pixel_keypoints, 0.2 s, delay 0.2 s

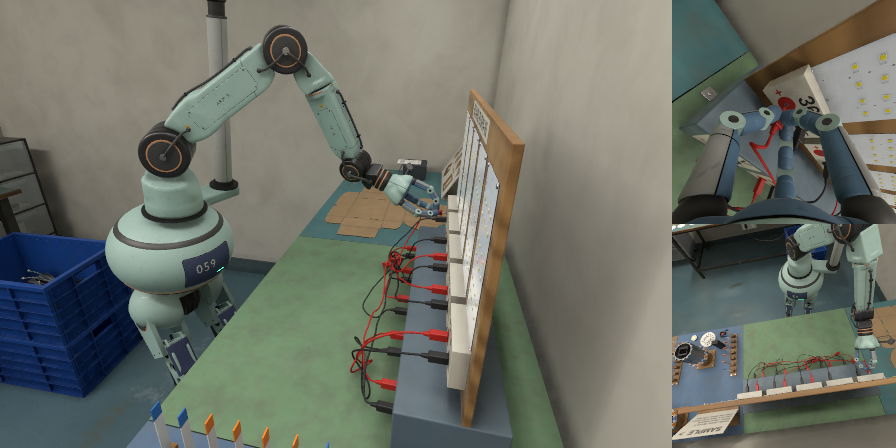R 274 -43 1046, 87 48 -7, -5 -5 -100, 2, tips 0 -11 145, 2 2 141, -10 9 146. Base. Camera 556, -1 -92 -40

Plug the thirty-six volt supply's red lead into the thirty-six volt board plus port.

R566447496604478503606477489t500522486i481489484m528481477 B500500500
